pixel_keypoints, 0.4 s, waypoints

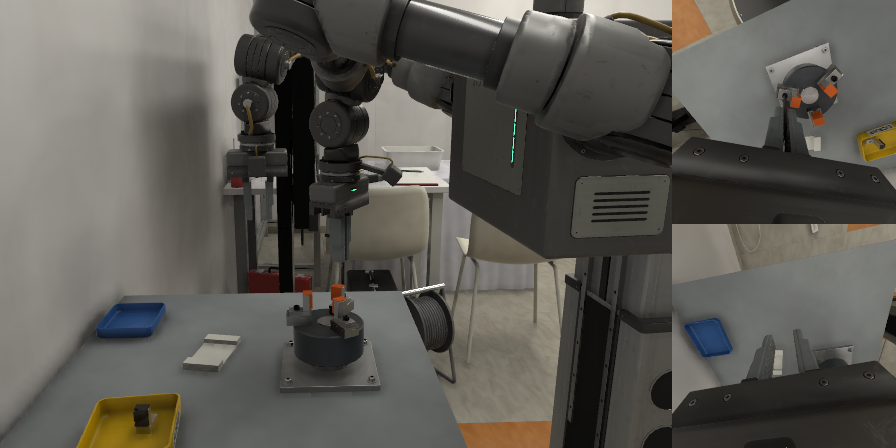R -147 -21 1114, 0 97 25, 99 -3 10, 26. L 7 47 938, 1 97 25, -50 22 -84, 4. Base. Camera 457, 0 -97 -25

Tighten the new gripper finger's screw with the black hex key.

R421389500 L503433495507545497501540493 B500500500
